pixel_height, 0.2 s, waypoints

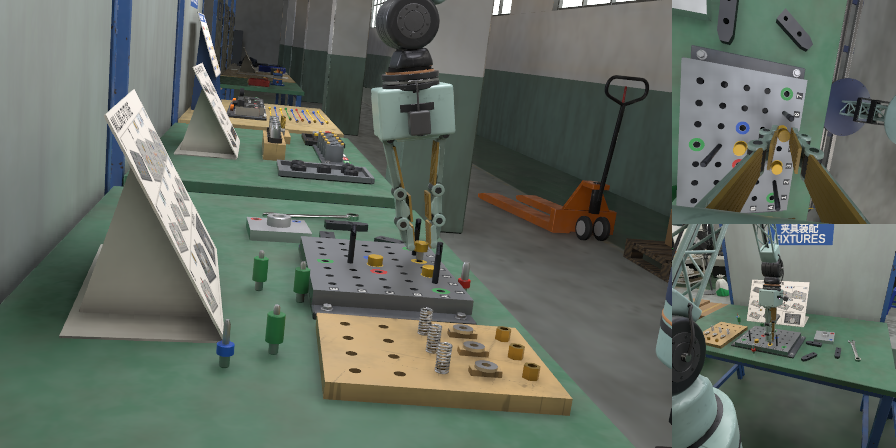R 168 282 1271, 19 98 2, 98 -19 10, 23. Camera 351, 2 22 98, 99 -10 0

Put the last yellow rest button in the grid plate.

R418238060501500501495
